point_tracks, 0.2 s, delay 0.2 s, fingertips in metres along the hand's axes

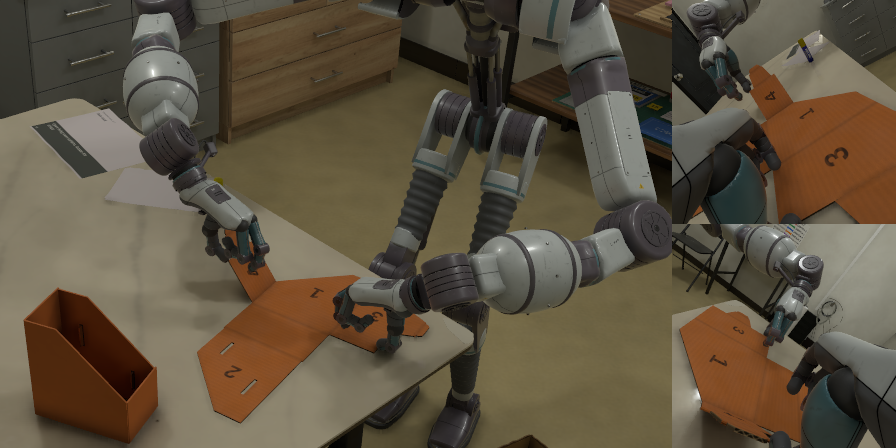R -184 76 1880, 8 91 41, 78 20 -60, 32, tips 23 23 137, 23 96 142, 8 54 93. L 48 203 1834, -23 77 59, 84 47 -28, 36, tips 23 -18 141, 23 -96 141, 8 -54 93. Base. Camera 1153, 6 -85 -53
0: (228.6, 204.7, 1.830)
1: (226.7, 260.5, 1.895)
2: (246.6, 266.7, 1.864)
3 thumb: (0.023, 0.023, 0.137)
4 index: (0.023, 0.096, 0.142)
5 middle: (0.008, 0.054, 0.093)
10: (378.3, 286.3, 1.763)
11: (374.4, 342.3, 1.826)
12: (348.1, 326.8, 1.842)
13 thumb: (0.023, -0.018, 0.141)
14 index: (0.023, -0.096, 0.141)
15 middle: (0.008, -0.054, 0.093)
base: (0.000, 0.000, 0.000)

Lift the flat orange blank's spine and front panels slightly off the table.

0: (229.5, 208.1, 1.833)
1: (228.6, 264.1, 1.897)
2: (248.2, 270.0, 1.866)
3 thumb: (0.023, 0.024, 0.139)
4 index: (0.023, 0.096, 0.141)
5 middle: (0.009, 0.054, 0.093)
10: (376.6, 274.9, 1.753)
11: (368.8, 329.3, 1.819)
12: (349.0, 317.5, 1.831)
13 thumb: (0.023, -0.023, 0.140)
